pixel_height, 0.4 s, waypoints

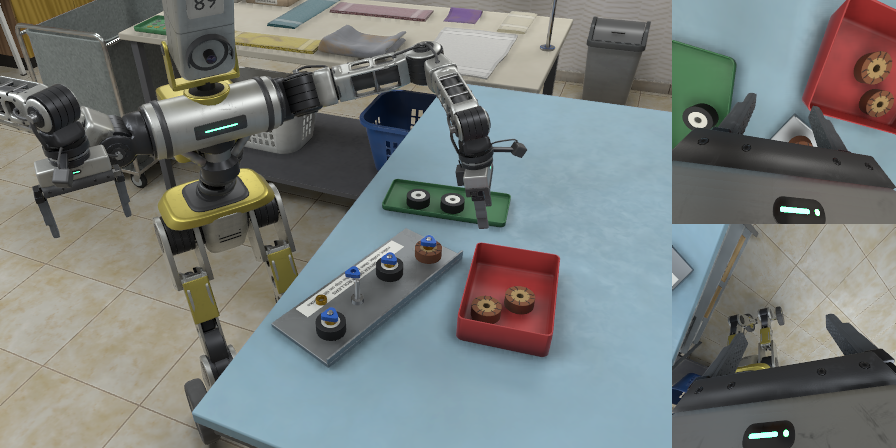R -452 610 885, 0 100 0, -89 0 -45, 110. L 282 783 1106, 20 98 -6, -27 -1 -96, 74. Base. Camera 891, -3 59 81, 100 5 0

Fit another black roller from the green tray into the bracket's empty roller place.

R090218282 L455180090506495522500 B500500500
